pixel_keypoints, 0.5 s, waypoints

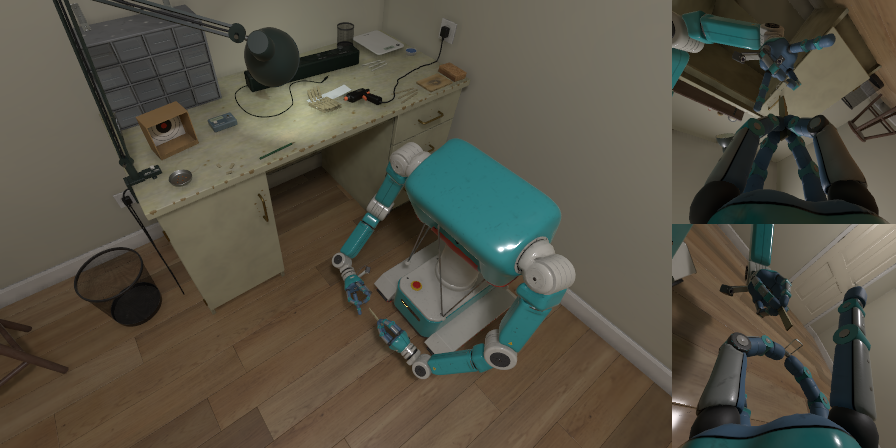R 110 317 1418, 39 72 -58, -91 23 -34, 6, tips 0 -9 111, 81 0 120, 0 10 111, -85 0 118. L 172 378 1360, -69 -65 34, -17 59 79, 3, tips 0 8 122, 5 0 122, 0 -9 123, -5 0 123. Camera 1540, 1 -64 -77

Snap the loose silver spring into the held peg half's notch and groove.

R514581500528616499524617502t500505496i505500497m500492495r499500499 L566679502542644498543643505t499476481i471498474m498536465r531498473
